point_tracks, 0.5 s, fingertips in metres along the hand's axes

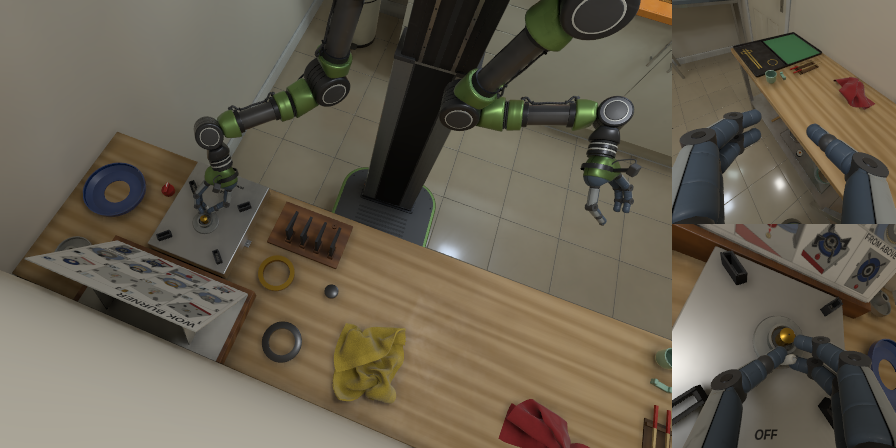R -373 -43 1192, -44 79 43, -88 -31 -36, 3, tips 0 -5 144, 12 19 147, -12 12 143. L 679 -28 1001, 40 88 27, -86 46 -23, 50, tips 0 34 145, 12 -33 147, -12 -33 147. Base. Camera 1190, 4 -39 -92
0: (221.2, 174.2, 1.141)
1: (211.9, 209.6, 1.196)
2: (204.0, 207.1, 1.188)
3 thumb: (0.000, -0.005, 0.144)
4 index: (0.012, 0.019, 0.147)
5 middle: (-0.012, 0.012, 0.143)
10: (599.6, 167.3, 0.969)
11: (600.5, 218.2, 0.993)
12: (620.2, 205.4, 1.009)
13 thumb: (0.000, 0.034, 0.145)
14 index: (0.012, -0.033, 0.147)
15 middle: (-0.012, -0.033, 0.147)
base: (0.000, 0.000, 0.000)

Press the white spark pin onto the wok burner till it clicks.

0: (222.0, 175.5, 1.147)
1: (212.4, 210.5, 1.203)
2: (205.7, 208.4, 1.196)
3 thumb: (0.000, 0.013, 0.133)
4 index: (0.012, 0.020, 0.147)
5 middle: (-0.012, -0.016, 0.128)
10: (599.4, 167.4, 0.968)
11: (600.3, 218.3, 0.993)
12: (620.0, 205.4, 1.009)
14 index: (0.012, -0.033, 0.146)
15 middle: (-0.012, -0.033, 0.146)
